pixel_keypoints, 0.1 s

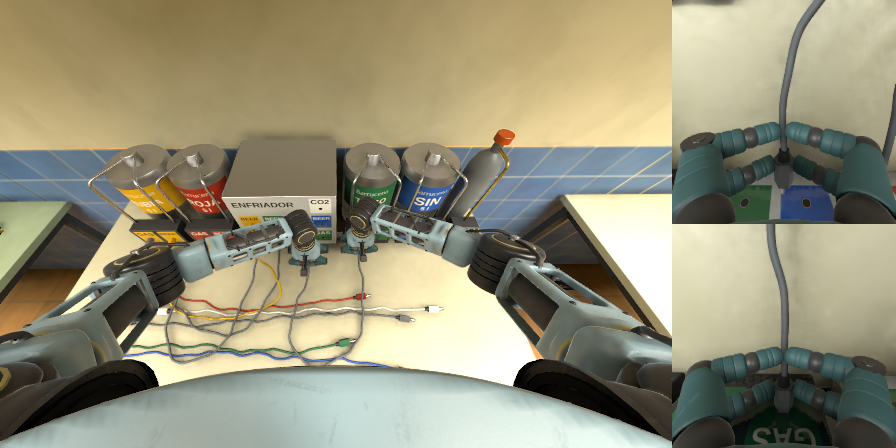R 75 88 769, 0 53 85, -100 3 -2, 0, tips 19 -8 107, 19 8 107, -19 15 108, -19 -15 108. L -89 123 746, 0 52 85, -100 1 -1, 2, tips 19 8 110, 19 -10 109, -19 -15 108, -19 15 108. Base. Head 0 56. Camera 716, 0 -56 -83

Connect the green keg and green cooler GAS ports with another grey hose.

R524510502527536502514536501t500485502i500514502m500507502r500493502 L468530501471553501475553501t500493495i500510494m500509495r500491495 B500500500
